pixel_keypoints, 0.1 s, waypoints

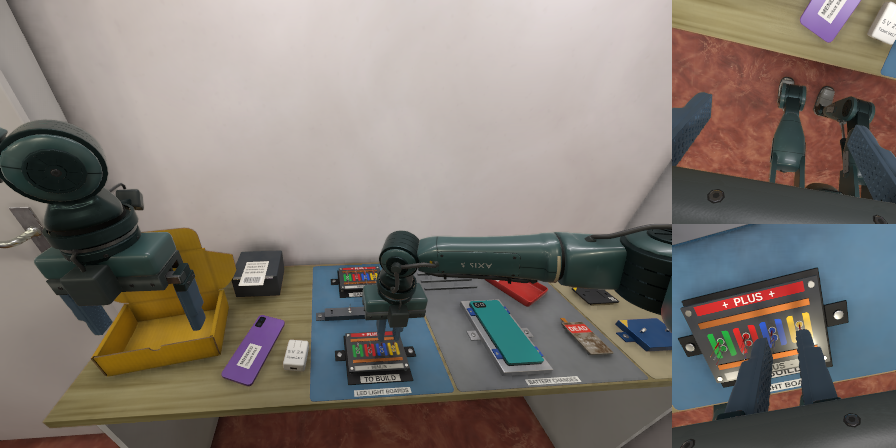R 109 227 540, 1 86 52, 100 -4 4, 21. L -240 124 333, 0 85 52, 100 -3 5, 110. Base. Camera 537, 0 -85 -52

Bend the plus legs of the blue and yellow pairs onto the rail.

R555597536540657533559656533 L271529500 B500501500
